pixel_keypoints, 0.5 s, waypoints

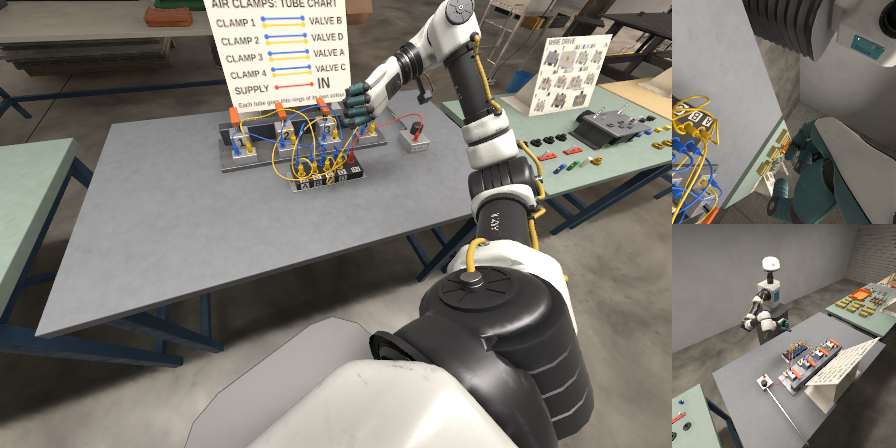R 10 -259 508, -89 -1 45, -19 92 -35, 13, tips 17 27 106, 17 67 108, 6 43 74, -10 40 66, -21 39 59. Base. Camera 504, 6 -57 -82

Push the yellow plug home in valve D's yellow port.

R564284388507300408505324412t500500500i500500500m500500500r500500500l499500500 B500500500
